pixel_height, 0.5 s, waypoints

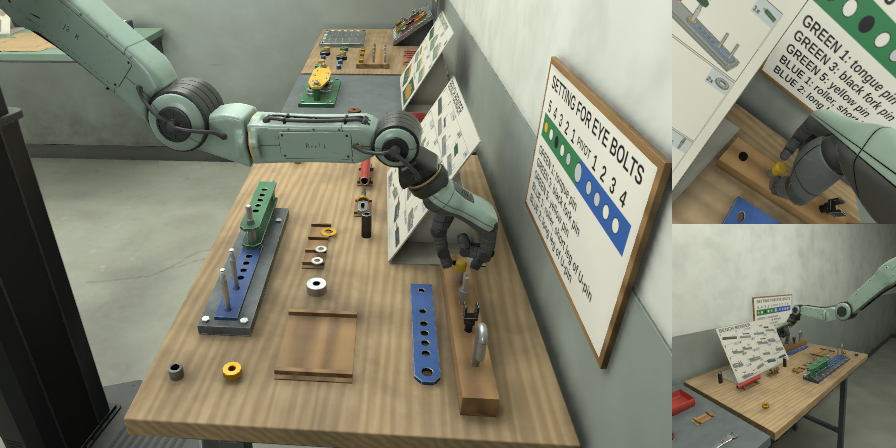R 214 542 799, 0 100 0, 100 0 -9, 16, tips 20 32 148, 20 82 150, 8 53 90, -13 48 80. Base. Camera 626, -1 50 86, 100 1 0

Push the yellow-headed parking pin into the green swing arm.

R460261079500500500496t500504500i501496500m500500500r500500500 B500500500
